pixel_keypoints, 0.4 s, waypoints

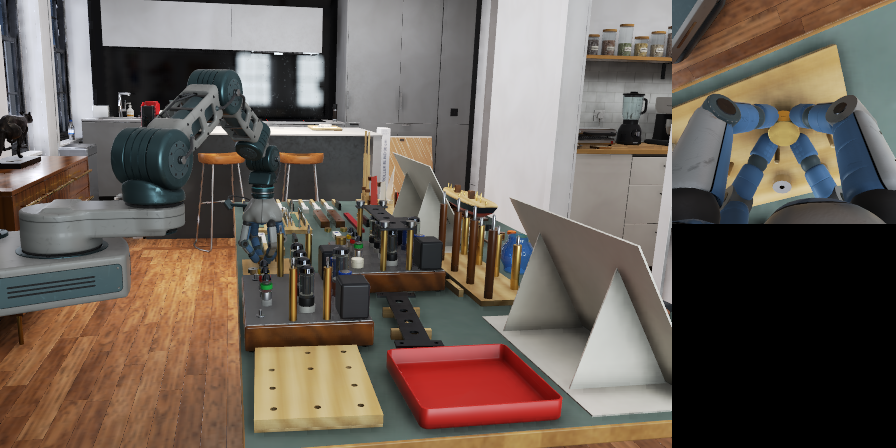R -194 85 1641, -2 98 20, 83 -10 55, 24, tips 0 -21 157, 21 0 158, 0 22 157, -22 0 157. Base. Camera 470, 2 -98 -21

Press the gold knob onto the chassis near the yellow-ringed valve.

R423434403418510405428507405t500513493i477500488m500480490r522500489 B500500500
